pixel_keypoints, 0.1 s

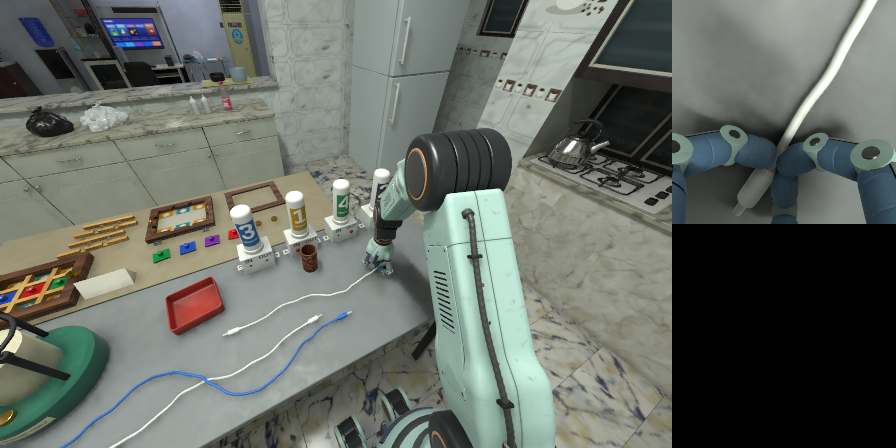R 149 159 818, 0 73 68, -55 -57 61, 3, tips 0 -15 130, 2 2 130, -9 5 129. Base. Camera 678, 0 -73 -68

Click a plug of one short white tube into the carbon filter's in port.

R546524494545561492537553497t500516490i479487480m516490486 B500500500
